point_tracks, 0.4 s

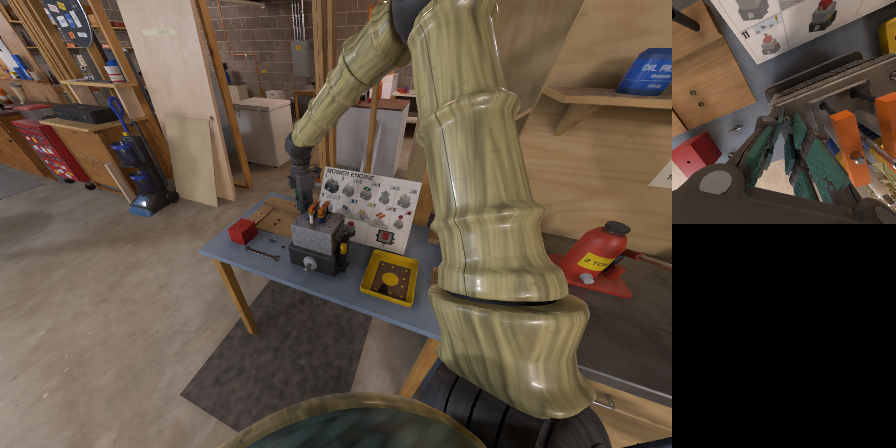R -117 -66 844, 0 79 62, 48 54 -69, 14. Base. Head -32 38. Camera 683, 0 -79 -62
0: (301.0, 176.3, 0.770)
1: (302.2, 203.2, 0.856)
2: (305.7, 207.6, 0.833)
base: (0.000, 0.000, 0.000)
head: (-0.560, 0.663)

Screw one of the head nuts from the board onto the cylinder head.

0: (301.0, 174.2, 0.781)
1: (305.8, 201.2, 0.866)
2: (301.8, 204.9, 0.846)
head: (-0.557, 0.662)
